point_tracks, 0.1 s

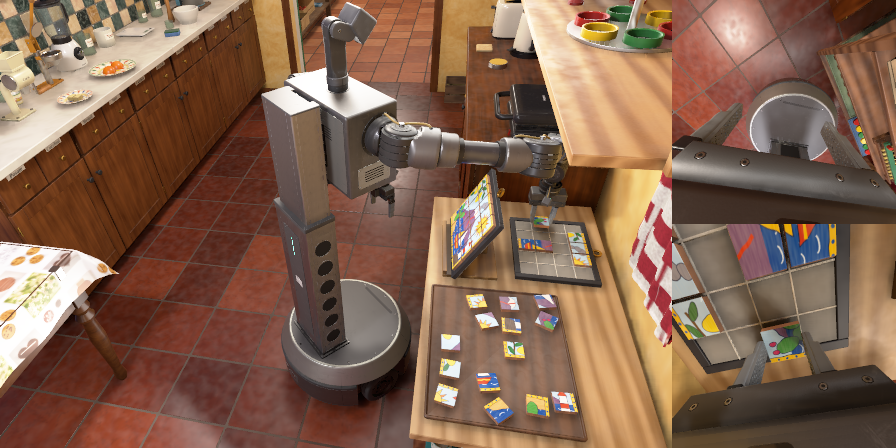R 713 -17 1631, 6 78 62, -97 -9 21, 49. L 191 -69 1955, 7 78 63, 55 49 -68, 110. Base. Camera 1826, -7 -78 -63
0: (547.9, 189.8, 1.556)
1: (551.1, 219.1, 1.624)
2: (529.8, 217.3, 1.639)
10: (380.7, 182.4, 1.880)
11: (390.8, 213.9, 1.911)
12: (371.7, 199.2, 1.999)
base: (0.000, 0.000, 0.000)

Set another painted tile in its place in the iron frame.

0: (547.9, 190.6, 1.557)
1: (550.3, 219.7, 1.626)
2: (530.5, 218.1, 1.639)
